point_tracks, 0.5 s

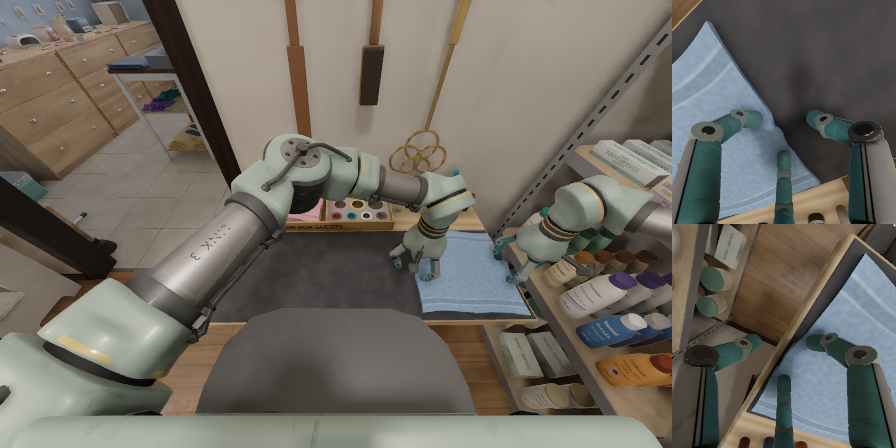R 465 114 590, 0 66 75, -100 -2 2, 58, tips 0 -38 146, 32 18 146, -32 19 146. L 206 109 595, 0 66 75, -100 -1 2, 58, tips 0 37 147, 32 -18 146, -32 -18 147. Base. Head 0 49. Camera 539, 0 -66 -75
0: (543.2, 238.6, 0.499)
1: (526.5, 266.4, 0.589)
2: (496.3, 265.9, 0.591)
3: (0.000, -0.038, 0.146)
4: (0.032, 0.018, 0.146)
5: (-0.032, 0.019, 0.146)
10: (426.0, 236.2, 0.505)
11: (397.8, 263.6, 0.596)
12: (427.1, 264.1, 0.595)
13: (0.000, 0.037, 0.147)
14: (0.032, -0.018, 0.146)
15: (-0.032, -0.018, 0.147)
base: (0.000, 0.000, 0.000)
head: (0.000, 0.849)

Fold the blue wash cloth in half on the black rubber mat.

0: (542.0, 238.8, 0.500)
1: (519.9, 266.5, 0.590)
2: (501.0, 266.1, 0.591)
3: (0.000, -0.021, 0.143)
4: (0.013, 0.008, 0.140)
5: (-0.013, 0.008, 0.140)
10: (427.2, 236.6, 0.506)
11: (404.5, 264.0, 0.597)
12: (422.3, 264.3, 0.596)
13: (0.000, 0.021, 0.142)
14: (0.013, -0.007, 0.140)
15: (-0.012, -0.007, 0.140)
